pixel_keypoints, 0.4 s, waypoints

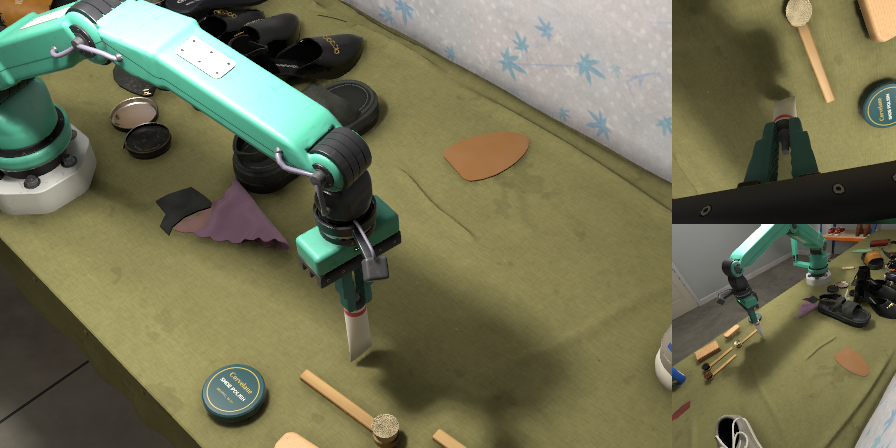R 24 85 1220, 9 69 71, -82 46 -34, 13. Camera 1065, -9 -69 -72

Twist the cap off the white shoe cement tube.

R487479506514591492498589507
